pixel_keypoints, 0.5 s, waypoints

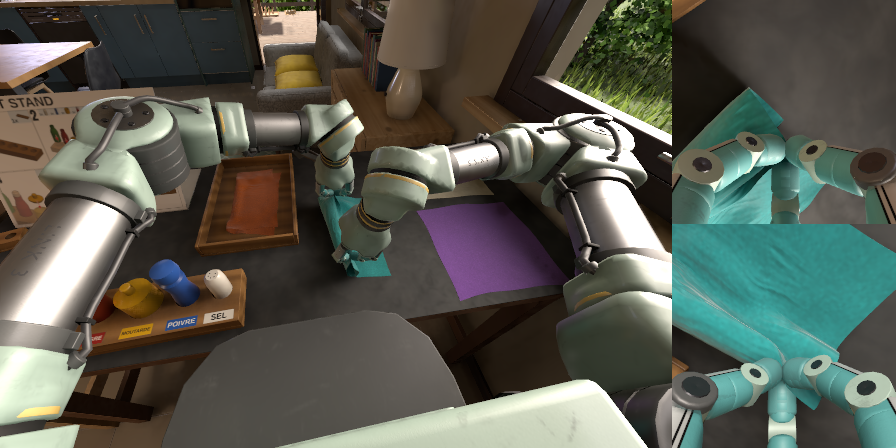R 28 62 511, -21 50 84, 12 87 -48, 2, tips 0 -10 147, 8 3 146, -8 3 146. L -7 -89 648, -3 32 95, -9 -94 32, 2, tips 0 9 146, 8 -3 146, -9 -4 147. Base. Head -10 48. Camera 484, 0 -66 -75

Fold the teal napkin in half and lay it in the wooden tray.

R531497491512536490513545495t500501500i496500498m504499498 L498408493496442492497449497t500498499i497501498m506502498 B500500500 E500500
